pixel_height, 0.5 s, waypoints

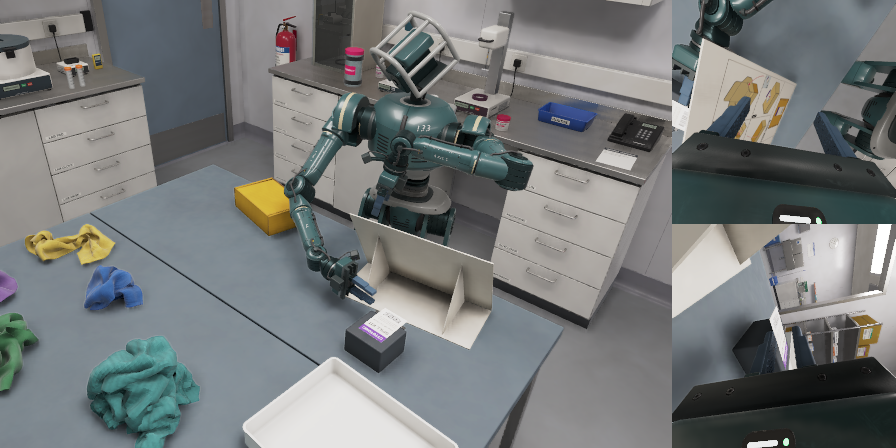R 136 929 1134, 73 9 -68, 7 -100 -6, 24. L 167 766 1362, -20 98 9, 37 -1 93, 89. Base. Camera 1028, 2 53 85, 100 -4 0

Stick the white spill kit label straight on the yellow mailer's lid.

R383306079500499500494 L380203262
